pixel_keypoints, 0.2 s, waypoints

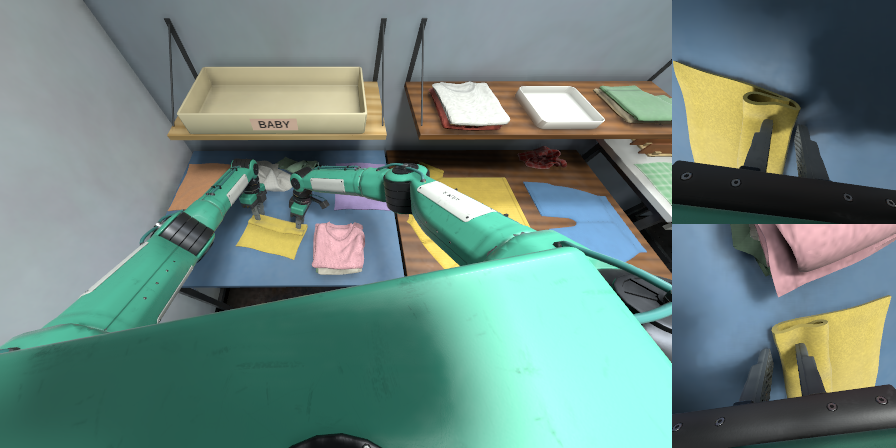R -146 -4 907, -17 71 68, -23 65 -73, 25. L -316 -39 928, 2 74 67, 26 -65 72, 25. Base. Camera 807, 0 -50 -87

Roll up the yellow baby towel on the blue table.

R465464500464495494461503503 L415449498425482494421490503 B500500500
